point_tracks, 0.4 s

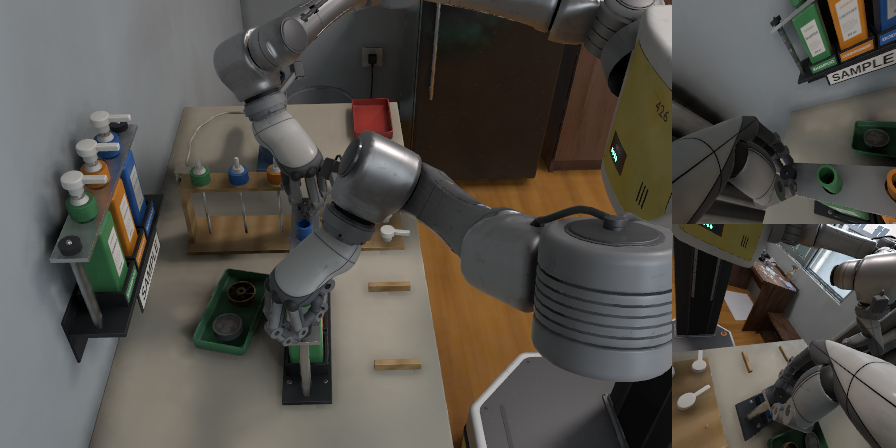R -50 -37 1071, 1 74 67, 61 53 -59, 18, tips 16 33 134, 26 67 135, 6 67 135, -11 43 67. L -44 128 882, 3 76 65, 80 -41 44, 17, tips 16 -34 134, 26 -67 135, 7 -67 135, -11 -43 68. Base. Camera 1638, -2 -75 -66
0: (299.9, 136.4, 0.991)
1: (296.2, 193.4, 1.083)
2: (310.2, 205.6, 1.060)
3: (0.016, 0.033, 0.134)
4: (0.026, 0.067, 0.135)
5: (0.006, 0.067, 0.135)
6: (-0.011, 0.043, 0.067)
10: (295.2, 254.9, 0.803)
11: (312.9, 315.3, 0.890)
12: (289.2, 328.9, 0.874)
13: (0.016, -0.034, 0.134)
14: (0.026, -0.067, 0.135)
15: (0.007, -0.067, 0.135)
16: (-0.011, -0.043, 0.068)
base: (0.000, 0.000, 0.000)

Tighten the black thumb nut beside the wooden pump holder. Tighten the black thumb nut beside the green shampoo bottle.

0: (300.5, 136.1, 0.991)
1: (305.4, 194.6, 1.080)
2: (302.9, 203.9, 1.063)
3: (0.017, 0.048, 0.129)
4: (0.025, 0.061, 0.133)
5: (0.006, 0.060, 0.132)
6: (-0.011, 0.044, 0.062)
10: (297.0, 256.3, 0.802)
11: (310.6, 324.0, 0.879)
12: (293.8, 322.1, 0.882)
13: (0.017, -0.047, 0.130)
14: (0.024, -0.061, 0.133)
15: (0.007, -0.059, 0.132)
16: (-0.011, -0.044, 0.063)
